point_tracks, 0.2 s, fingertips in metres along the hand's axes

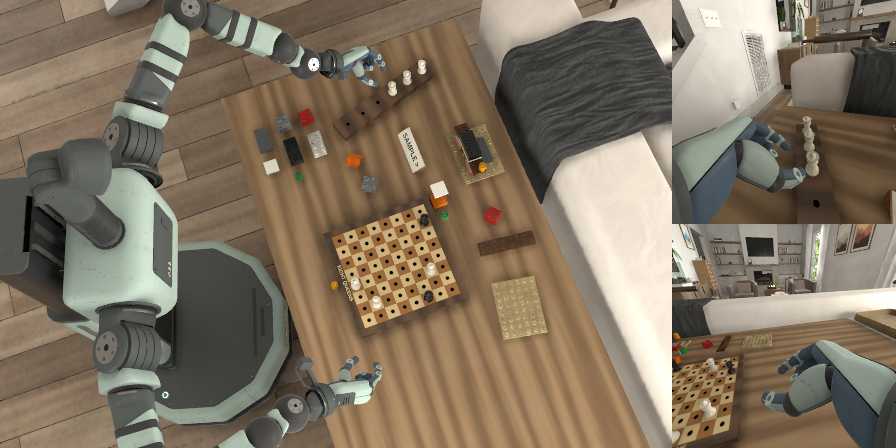R 59 281 1711, 29 -49 82, 95 24 -18, 18, tips 13 18 104, 13 61 105, 5 36 62, -8 33 55. L 99 -350 2007, 66 50 56, -45 86 -24, 17, tips 12 -19 104, 13 -61 105, 5 -37 62, -9 -33 55. Base. Camera 1868, -9 -32 -94
0: (348.1, 402.8, 1.612)
1: (355.4, 360.4, 1.714)
2: (373.4, 365.6, 1.708)
3 thumb: (0.013, 0.018, 0.104)
4 index: (0.013, 0.061, 0.105)
5 middle: (0.005, 0.036, 0.062)
6 ring: (-0.008, 0.033, 0.055)
10: (343.6, 42.9, 1.940)
11: (373.5, 81.0, 2.002)
12: (380.4, 68.0, 2.011)
13 thumb: (0.012, -0.019, 0.104)
14 index: (0.013, -0.061, 0.105)
15 middle: (0.005, -0.037, 0.062)
16 ring: (-0.009, -0.033, 0.055)
base: (0.000, 0.000, 0.000)

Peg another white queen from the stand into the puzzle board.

0: (348.1, 402.7, 1.612)
1: (355.3, 360.3, 1.714)
2: (373.4, 365.5, 1.707)
6 ring: (-0.008, 0.034, 0.054)
10: (349.5, 48.0, 1.947)
11: (379.1, 85.9, 2.009)
12: (386.1, 72.7, 2.018)
13 thumb: (0.013, -0.019, 0.104)
14 index: (0.013, -0.060, 0.105)
16 ring: (-0.009, -0.034, 0.055)
